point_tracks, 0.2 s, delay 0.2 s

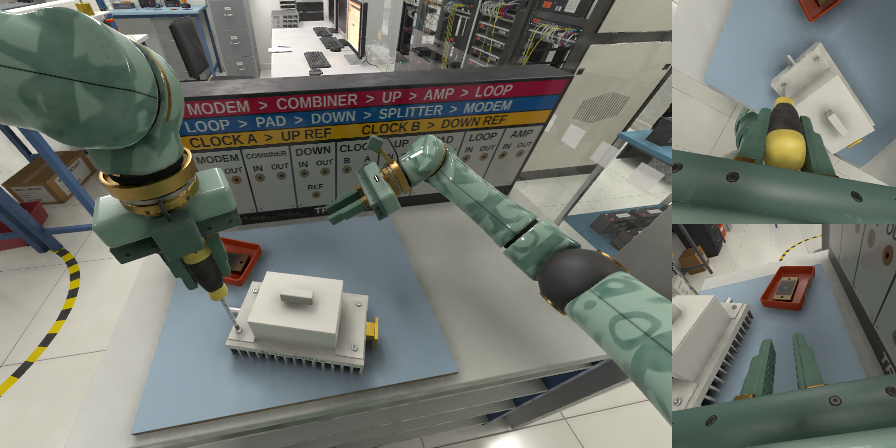R -5 -22 547, -86 47 18, -22 -68 70, 20. L -158 58 333, 0 72 69, 88 -33 35, 29. Base. Head -7 44. Camera 493, 0 -72 -70
0: (386.4, 182.7, 0.525)
1: (334.9, 219.0, 0.533)
2: (330.7, 205.9, 0.561)
10: (162.4, 191.9, 0.249)
11: (225.7, 262.6, 0.341)
12: (184.2, 278.3, 0.324)
base: (0.000, 0.000, 0.000)
head: (-0.124, 0.770)

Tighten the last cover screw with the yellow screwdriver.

0: (386.2, 182.4, 0.525)
1: (334.8, 218.7, 0.533)
2: (330.6, 205.7, 0.562)
10: (164.7, 196.5, 0.254)
11: (213.0, 275.8, 0.334)
12: (200.2, 270.7, 0.339)
base: (0.000, 0.000, 0.001)
